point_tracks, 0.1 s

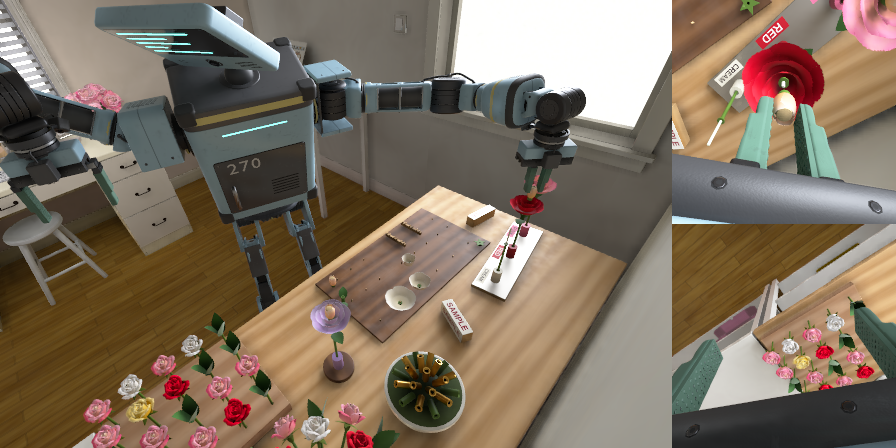R -499 -34 662, 9 77 63, 93 -30 23, 110. L 503 -94 866, 9 77 63, 99 -4 -10, 19. Base. Camera 780, -9 -77 -63
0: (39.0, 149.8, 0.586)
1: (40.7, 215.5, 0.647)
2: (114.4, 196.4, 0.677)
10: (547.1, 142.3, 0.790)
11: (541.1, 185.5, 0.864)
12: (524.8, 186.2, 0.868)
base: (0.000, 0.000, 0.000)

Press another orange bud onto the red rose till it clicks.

0: (39.2, 149.7, 0.586)
1: (40.9, 215.3, 0.647)
2: (114.6, 196.3, 0.677)
10: (546.8, 143.1, 0.792)
11: (536.9, 186.3, 0.866)
12: (528.6, 186.7, 0.868)
